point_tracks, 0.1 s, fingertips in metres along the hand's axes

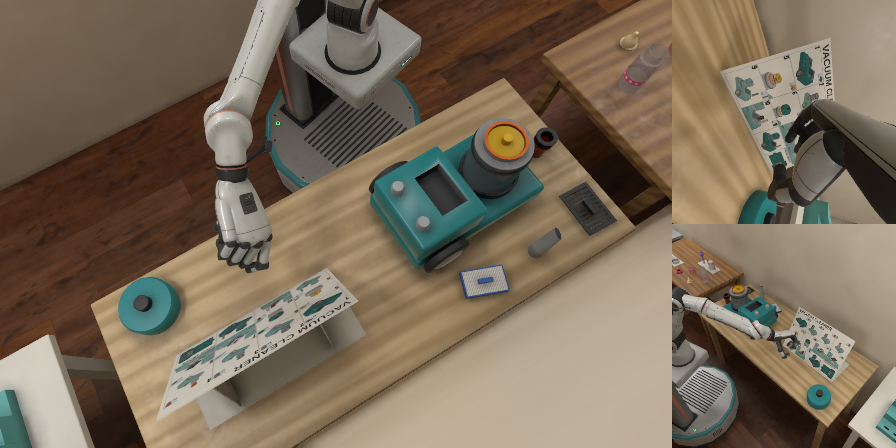R -227 69 1017, -45 63 63, 61 73 -29, 28, tips 23 32 155, 23 101 157, 9 62 105, -14 57 93, -30 55 84. Base. Camera 1133, -4 -34 -94
0: (251.1, 219.6, 0.941)
1: (227.3, 245.6, 1.024)
2: (239.2, 262.0, 1.010)
3 thumb: (0.023, 0.032, 0.155)
4 index: (0.023, 0.101, 0.157)
5 middle: (0.009, 0.062, 0.105)
6 ring: (-0.014, 0.057, 0.093)
7 little: (-0.030, 0.055, 0.084)
base: (0.000, 0.000, 0.000)

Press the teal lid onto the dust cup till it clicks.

0: (229.6, 232.7, 0.946)
1: (205.9, 255.0, 1.029)
2: (215.8, 272.6, 1.015)
6 ring: (-0.014, 0.056, 0.093)
7 little: (-0.030, 0.056, 0.085)
